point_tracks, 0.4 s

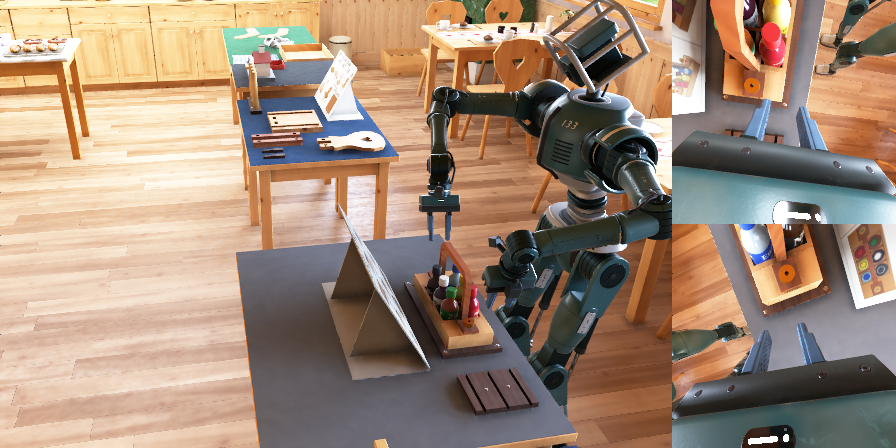R 301 36 1891, 2 100 9, -100 2 -6, 37. L 395 189 1573, -6 67 74, 99 -5 12, 37. Base. Camera 1904, 1 -88 -47
0: (438.4, 194.3, 1.880)
1: (448.1, 235.2, 1.893)
2: (428.7, 235.7, 1.889)
10: (510.8, 270.8, 1.484)
11: (509.5, 300.3, 1.577)
12: (486.7, 301.8, 1.570)
base: (0.000, 0.000, 0.000)

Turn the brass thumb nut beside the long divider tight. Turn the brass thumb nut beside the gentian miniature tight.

0: (440.8, 170.8, 1.950)
1: (449.3, 209.4, 1.980)
2: (430.9, 210.2, 1.975)
10: (556.1, 254.2, 1.464)
11: (555.9, 292.9, 1.538)
12: (533.2, 295.2, 1.529)
